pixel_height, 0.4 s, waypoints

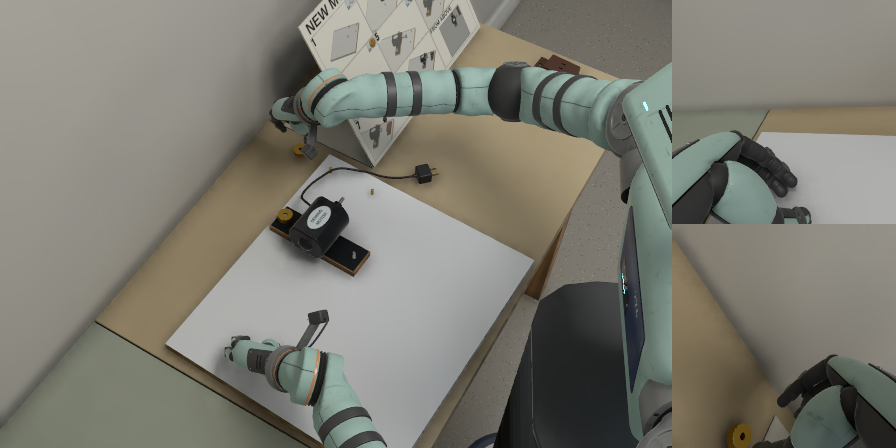R -72 1265 1091, 13 97 20, -83 0 55, 24, tips 12 14 104, 13 64 106, 5 36 63. L -122 1304 702, 0 78 63, 100 2 -3, 20, tips 12 -23 104, 17 -55 105, 3 -56 105. Base. Camera 1336, 0 82 58, 100 0 0

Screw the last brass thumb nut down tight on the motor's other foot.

R294136058501500500501t500500500i500500500m500500500 L256347019499500498509t500500500i500500500m496482505 B500500500
